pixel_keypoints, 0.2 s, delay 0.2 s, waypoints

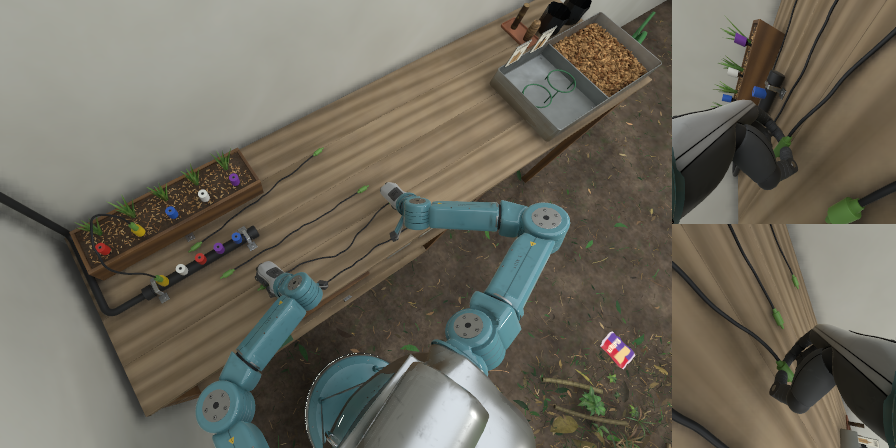R 183 -74 1140, 26 11 96, -60 -76 25, 2, tips 18 35 105, 18 58 107, 7 45 62. L -200 175 1018, -38 55 74, 59 77 -26, 2, tips 17 -35 105, 18 -58 107, 6 -45 62. Base. Camera 1047, 7 -36 -93

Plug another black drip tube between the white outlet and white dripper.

R540434470541454476539449474t500508496i502490494m500500499 L429558468423584483420578480t501493497i501510494m500500500 B500500500
